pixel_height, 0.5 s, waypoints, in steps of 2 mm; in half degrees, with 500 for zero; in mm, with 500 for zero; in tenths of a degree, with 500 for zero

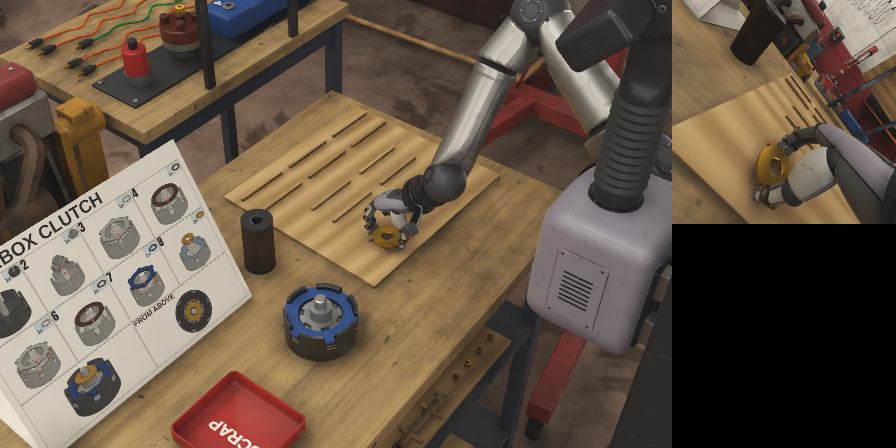R 90 1074 1157, -2 100 2, -76 -3 65, 51, tips 13 5 105, 20 68 105, 5 69 105, -8 34 55. Base. Camera 1938, 0 67 74, 100 0 0

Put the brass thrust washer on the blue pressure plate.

R385234432500500500483t500511499i500493499m500494499r500500495 B500500500
